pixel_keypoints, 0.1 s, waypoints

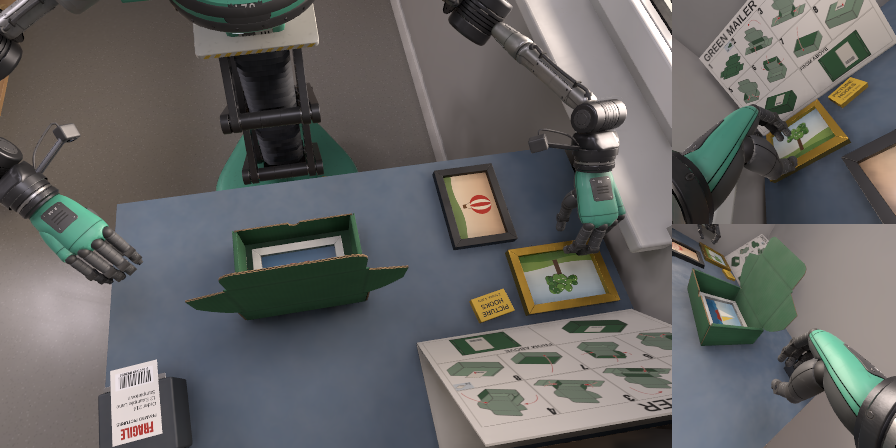R -346 53 691, 27 56 78, 76 38 -53, 29, tips 15 25 124, 21 69 125, 4 69 125, -12 70 121, -28 72 109. L 432 23 782, 2 57 82, -14 -81 57, 33, tips 15 -23 125, 24 -71 126, 7 -71 126, -10 -40 66, -22 -39 60. Base. Camera 1626, 0 -40 -92

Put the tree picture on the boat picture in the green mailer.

R235483500284538498297554502t500501500i500500500m500500500r500500500l500500500 L756460513719501513733539510t500500500i500500500m500500500r500500500l500500500 B500499500
